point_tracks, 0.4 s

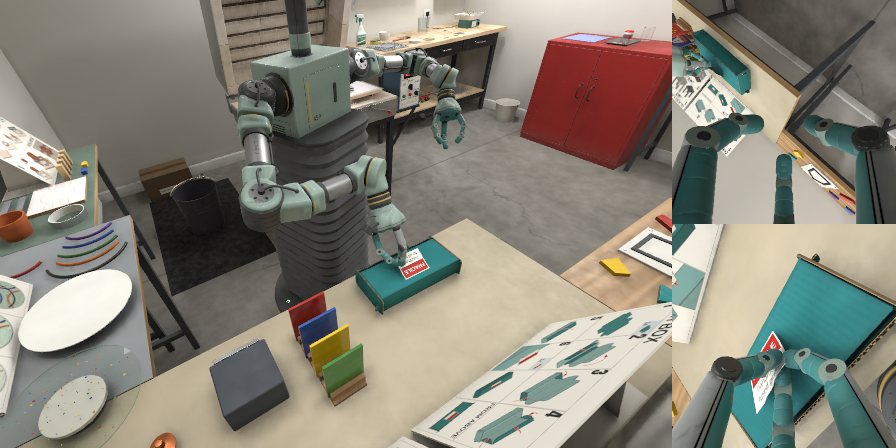R 162 95 831, 32 94 11, -36 1 93, 0, tips 0 -10 146, 6 2 146, -6 2 146. L 385 -284 1109, -2 99 -16, 11 16 98, 47, tips 0 32 146, 28 -16 146, -27 -16 146. Base. Camera 1549, -7 -78 -63
0: (383.6, 215.9, 0.818)
1: (400.0, 260.1, 0.821)
2: (395.8, 259.4, 0.840)
3: (0.000, -0.010, 0.146)
4: (0.006, 0.002, 0.146)
5: (-0.006, 0.002, 0.146)
10: (445.7, 108.0, 1.128)
11: (444.7, 144.4, 1.142)
12: (449.2, 136.4, 1.076)
13: (0.000, 0.032, 0.146)
14: (0.028, -0.016, 0.146)
15: (-0.027, -0.016, 0.146)
base: (0.000, 0.000, 0.000)

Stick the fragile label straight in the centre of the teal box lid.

0: (392.2, 222.2, 0.787)
1: (399.8, 264.5, 0.830)
2: (395.1, 261.3, 0.847)
3: (0.000, -0.003, 0.142)
4: (-0.004, -0.003, 0.140)
5: (0.004, -0.002, 0.140)
10: (445.6, 108.0, 1.128)
11: (444.6, 144.3, 1.142)
12: (449.1, 136.4, 1.077)
15: (-0.026, -0.016, 0.147)
